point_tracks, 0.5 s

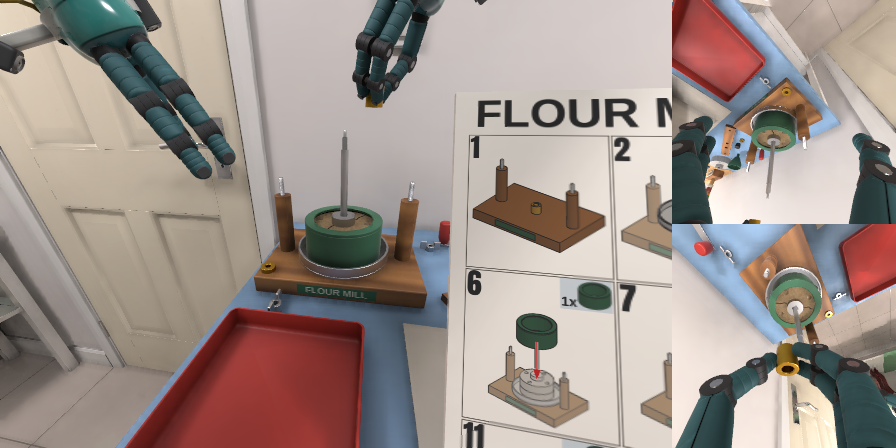R 58 -183 306, -31 73 61, -62 33 -71, 15, tips 0 -15 145, 12 17 146, -12 18 146. L -154 -81 250, 34 73 60, -59 -33 74, 126, tips 0 83 140, 12 -83 142, -12 -83 142. Base. Head -14 24. Camera 1065, 0 -91 -41
0: (426.9, -37.4, 0.233)
1: (383.8, 90.2, 0.318)
2: (371.4, 87.6, 0.293)
3: (0.000, -0.015, 0.145)
4: (0.012, 0.017, 0.146)
5: (-0.012, 0.018, 0.146)
10: (90.8, 12.0, 0.179)
11: (189.9, 145.6, 0.304)
12: (208.8, 157.4, 0.196)
13: (0.000, 0.083, 0.140)
14: (0.012, -0.083, 0.142)
15: (-0.012, -0.083, 0.142)
base: (0.000, 0.000, 0.000)
head: (-0.250, 0.420)

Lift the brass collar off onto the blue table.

0: (502.7, 43.0, 0.261)
1: (444.6, 141.6, 0.340)
2: (440.8, 142.5, 0.325)
3: (0.000, -0.005, 0.141)
4: (0.012, 0.011, 0.144)
5: (-0.012, 0.006, 0.143)
10: (91.4, 12.2, 0.179)
11: (190.1, 145.7, 0.304)
12: (209.1, 157.6, 0.197)
